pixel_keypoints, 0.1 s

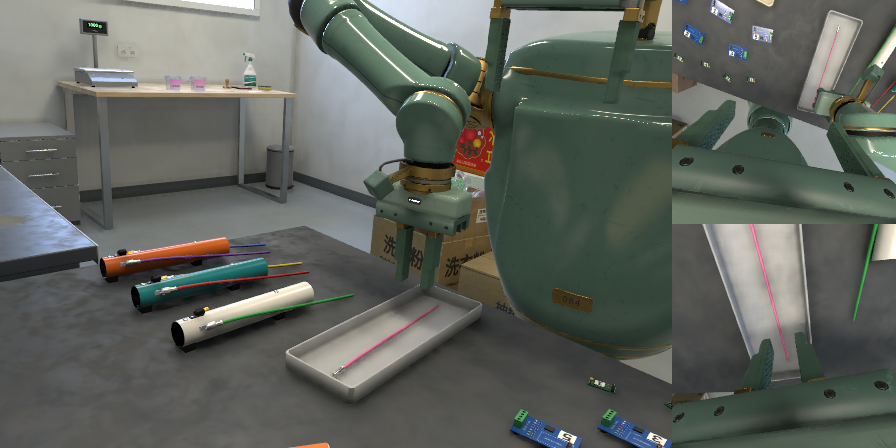R 105 67 732, -6 95 31, -80 -23 56, 27. L 218 -142 563, -7 95 30, -77 -24 59, 110. Camera 344, 7 -95 -29

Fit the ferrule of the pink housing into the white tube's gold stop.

R590474506597611505566596504 L733119501
